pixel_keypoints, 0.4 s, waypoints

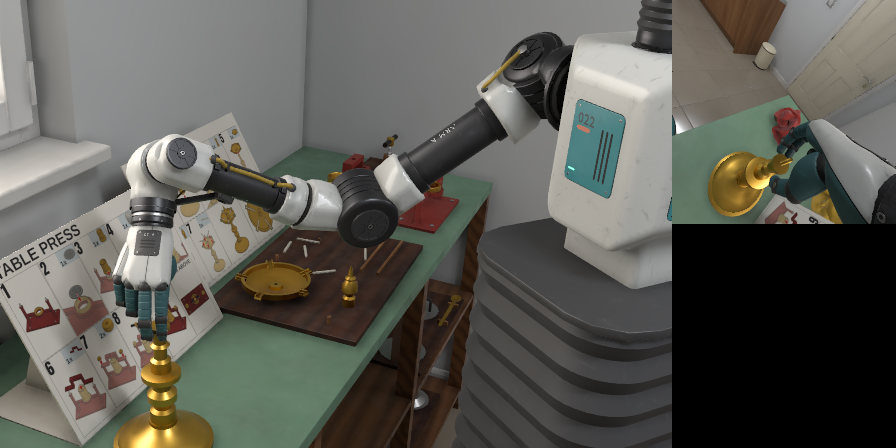R -253 142 1159, -6 91 41, 2 42 -91, 32, tips 15 23 124, 24 70 125, 6 70 125, -10 40 66, -21 39 59. Base. Camera 834, 5 -91 -41

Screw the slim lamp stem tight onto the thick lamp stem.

R320533499321630500326661498t500500500i500500500m500500500r500500500l501500500 B500500500
